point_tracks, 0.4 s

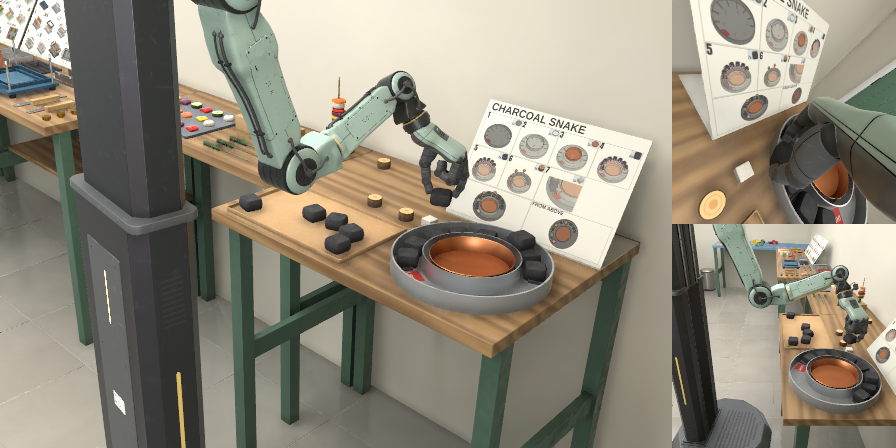R 249 -81 1871, -3 90 44, 96 15 -24, 26, tips 20 26 149, 20 87 150, 8 54 76, -13 51 68. Base. Camera 836, 3 -90 -43
0: (446.7, 139.4, 1.818)
1: (432.2, 186.6, 1.876)
2: (451.7, 189.4, 1.865)
3: (0.020, 0.026, 0.149)
4: (0.020, 0.087, 0.150)
5: (0.008, 0.054, 0.076)
6: (-0.013, 0.051, 0.068)
base: (0.000, 0.000, 0.000)

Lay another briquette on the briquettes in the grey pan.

0: (487.1, 147.3, 1.777)
1: (475.0, 195.5, 1.836)
2: (487.8, 198.5, 1.822)
3: (0.021, 0.040, 0.146)
4: (0.022, 0.073, 0.147)
6: (-0.013, 0.051, 0.067)
